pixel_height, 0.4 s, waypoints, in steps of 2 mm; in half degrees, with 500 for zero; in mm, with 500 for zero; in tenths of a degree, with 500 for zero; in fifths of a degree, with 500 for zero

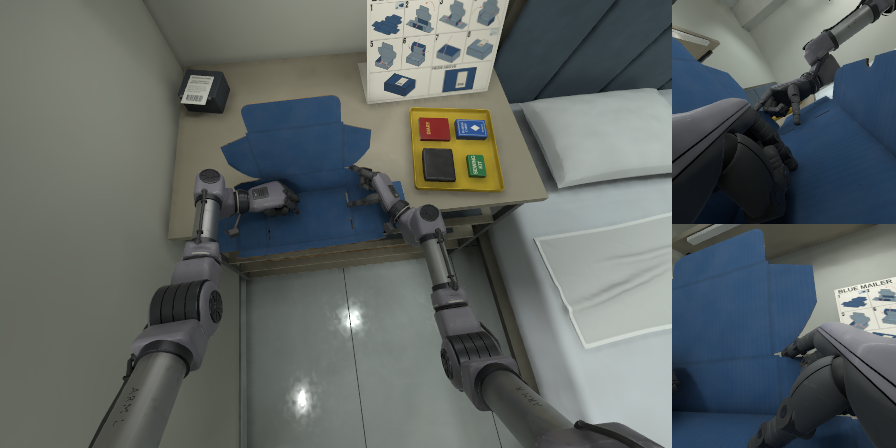R 46 733 403, -82 47 31, 1 -54 84, 65, tips 19 -7 125, 26 104 125, 5 44 74, -11 40 66, -27 37 60. L -116 764 338, 55 83 5, -79 54 -28, 0, tips 21 -44 80, 21 -49 125, 5 -44 74, -11 -40 66, -27 -37 60. Base. Head -9 69. Camera 1576, 0 93 36, 100 0 0

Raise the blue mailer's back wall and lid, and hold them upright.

R351186420506500500512t493489496i501507497m500500500r500500500l500500500 L294210406499500501500t500500500m500500501r500500500l500500500 B500500500 E501500
